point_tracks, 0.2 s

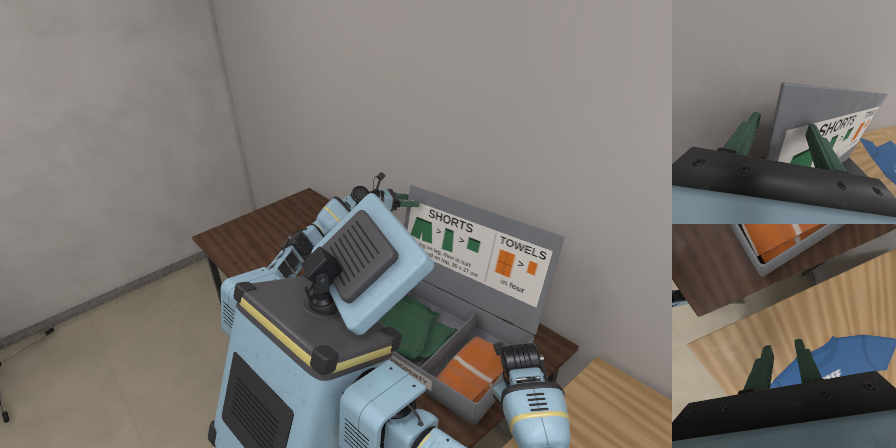R 436 436 1109, 24 72 65, 85 -48 21, 30. L 291 -88 1748, 99 5 13, 10 39 -92, 64. Base. Camera 1267, -9 -84 -53
0: (518.6, 380.7, 1.031)
1: (509.6, 411.8, 1.104)
2: (525.8, 399.9, 1.114)
10: (381.3, 197.8, 1.733)
11: (415.3, 203.6, 1.710)
12: (409.7, 196.0, 1.787)
base: (0.000, 0.000, 0.000)

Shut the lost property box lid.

0: (518.7, 380.8, 1.031)
1: (509.7, 411.8, 1.104)
2: (525.9, 400.0, 1.114)
10: (380.4, 199.7, 1.726)
11: (414.3, 204.0, 1.706)
12: (409.9, 197.1, 1.770)
